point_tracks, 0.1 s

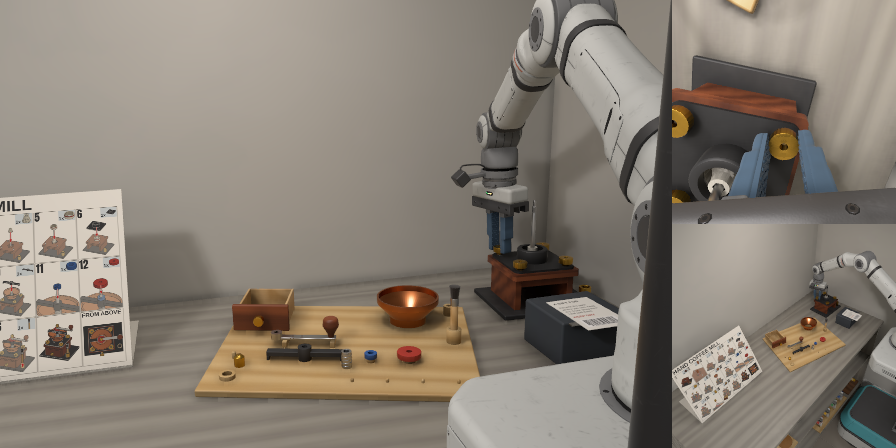R 321 41 1284, 7 97 24, -45 -19 87, 24. Base. Camera 488, -3 -97 -26
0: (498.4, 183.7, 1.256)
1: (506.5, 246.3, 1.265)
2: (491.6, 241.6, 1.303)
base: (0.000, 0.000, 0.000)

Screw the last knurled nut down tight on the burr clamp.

0: (498.6, 183.8, 1.256)
1: (501.1, 246.5, 1.268)
2: (496.8, 241.6, 1.302)
